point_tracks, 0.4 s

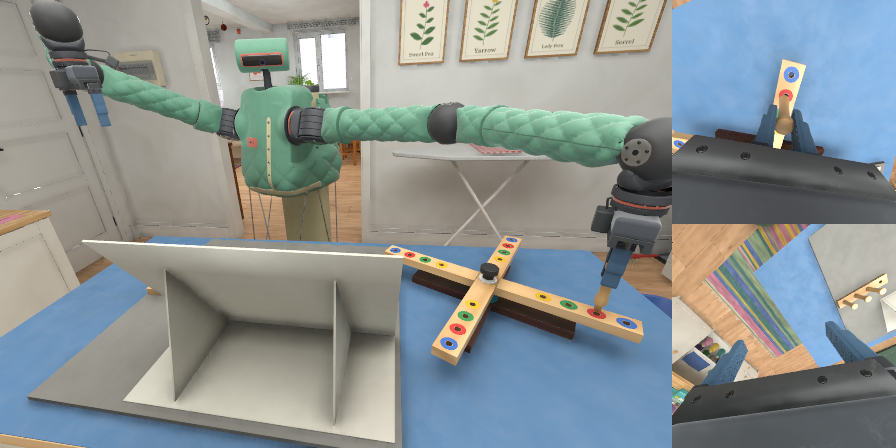R -615 -260 766, 5 91 41, 87 17 -46, 110. L 460 87 508, 4 91 42, -63 35 -70, 20. Base. Camera 449, -4 -91 -41
0: (72.2, 66.7, 0.717)
1: (78.9, 119.9, 0.796)
2: (104.6, 120.3, 0.736)
10: (635.9, 208.1, 0.458)
11: (609.6, 280.5, 0.494)
12: (609.5, 269.2, 0.522)
base: (0.000, 0.000, 0.000)

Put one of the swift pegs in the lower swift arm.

0: (72.2, 66.7, 0.717)
1: (78.9, 119.9, 0.796)
2: (104.6, 120.4, 0.736)
10: (635.5, 209.3, 0.458)
11: (609.2, 278.7, 0.501)
12: (609.2, 273.1, 0.515)
